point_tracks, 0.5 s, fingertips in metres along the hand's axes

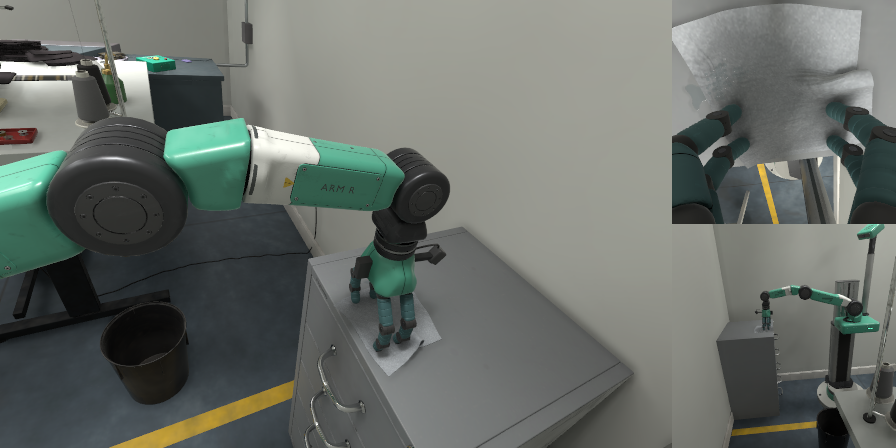R 67 153 567, -10 80 59, 32 59 -74, 79, tips 18 -47 147, 18 47 147, -18 52 147, -18 -44 146. Camera 1239, 13 -80 -58
0: (388.7, 261.5, 0.497)
1: (363.6, 292.2, 0.604)
2: (387.6, 338.8, 0.531)
3 thumb: (0.018, -0.047, 0.147)
4 index: (0.018, 0.047, 0.147)
5 middle: (-0.018, 0.052, 0.147)
6 ring: (-0.018, -0.044, 0.146)

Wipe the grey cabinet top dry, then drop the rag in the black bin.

0: (360.4, 235.5, 0.548)
1: (337.2, 268.5, 0.652)
2: (361.2, 307.1, 0.583)
3 thumb: (0.018, -0.048, 0.147)
5 middle: (-0.018, 0.050, 0.147)
6 ring: (-0.018, -0.048, 0.147)
